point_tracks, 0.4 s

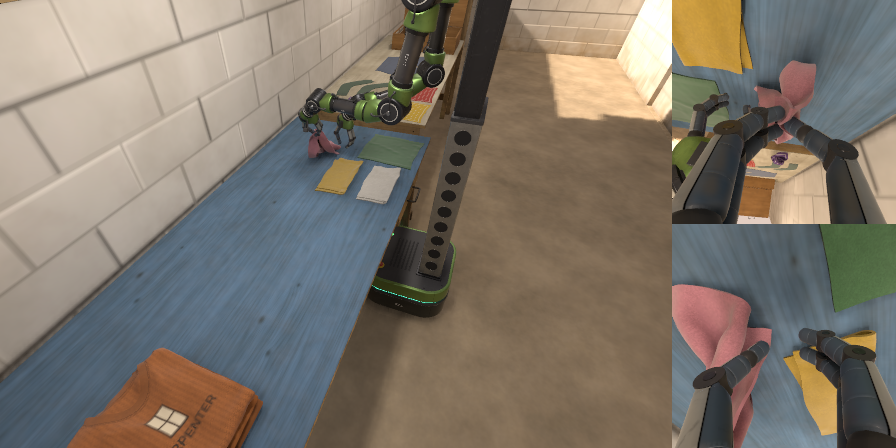R 40 -415 1742, -4 72 69, 81 43 -40, 32, tips 0 -25 146, 12 24 147, -12 24 147. L -101 -441 1632, 20 36 91, -95 -15 27, 0, tips 0 9 145, 12 -7 147, -12 -7 147. Base. Camera 1725, -2 -75 -67
0: (344.4, 120.0, 1.659)
1: (338.8, 140.2, 1.752)
2: (347.1, 143.6, 1.731)
3: (0.000, -0.025, 0.146)
4: (0.012, 0.024, 0.147)
5: (-0.012, 0.024, 0.147)
10: (307.3, 114.6, 1.523)
11: (312.1, 130.8, 1.635)
12: (316.0, 131.2, 1.630)
13: (0.000, 0.009, 0.145)
14: (0.012, -0.007, 0.147)
15: (-0.012, -0.007, 0.147)
base: (0.000, 0.000, 0.000)

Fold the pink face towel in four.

0: (339.2, 125.2, 1.684)
1: (335.4, 145.2, 1.778)
2: (342.8, 148.6, 1.751)
10: (307.2, 114.6, 1.523)
11: (312.0, 130.8, 1.635)
12: (315.9, 131.2, 1.629)
13: (0.000, 0.000, 0.141)
14: (0.012, 0.001, 0.143)
15: (-0.012, 0.002, 0.143)
